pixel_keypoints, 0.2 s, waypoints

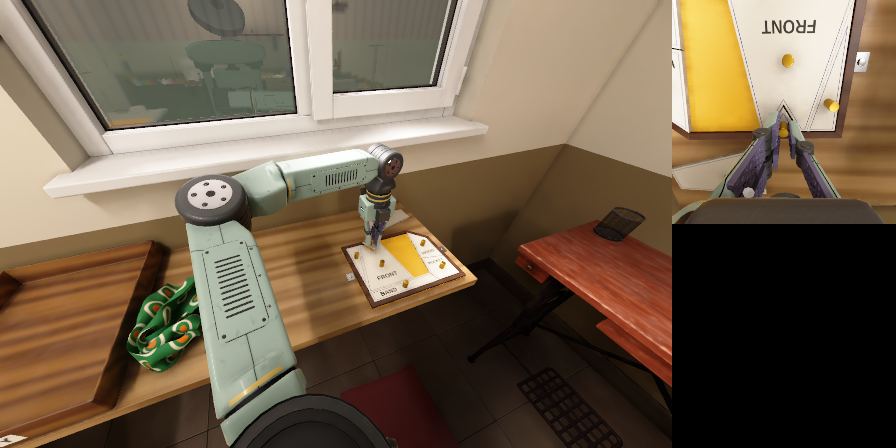R 109 44 678, 0 76 64, -95 21 -25, 10. Base. Head -14 40. Camera 517, 0 -76 -64

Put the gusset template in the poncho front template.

R539473502537519500531522504 B500500500 E499500
